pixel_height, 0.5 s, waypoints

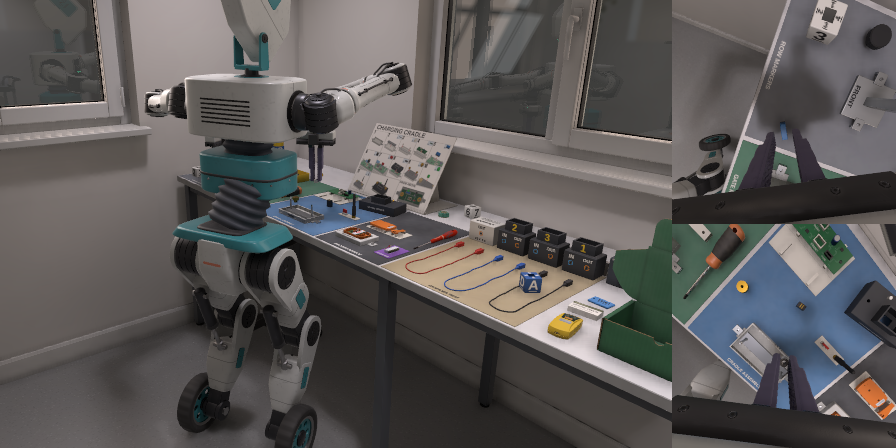R -62 480 1895, 1 100 -1, 98 -1 -22, 13. L -478 560 2273, 0 100 0, 36 0 93, 28. Base. Camera 614, 1 32 95, 100 -2 0

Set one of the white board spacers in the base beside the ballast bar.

R290185096501476501495 L219171054500500500500 B500500500
